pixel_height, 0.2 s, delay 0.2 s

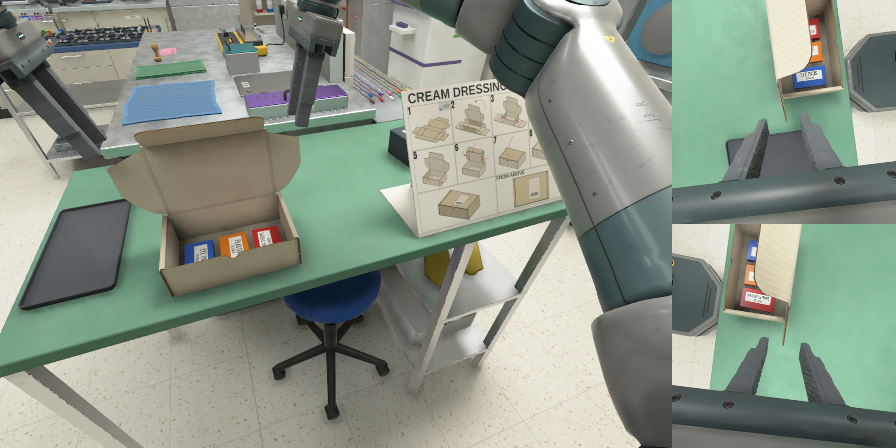R -71 247 602, -24 97 -9, -34 0 94, 45. L -392 246 484, 25 97 8, 34 0 -94, 45. Base. Camera 488, 0 65 76, 100 0 0

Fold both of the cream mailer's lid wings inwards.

R295124221501500501497 L101153220501500501497 B500500500
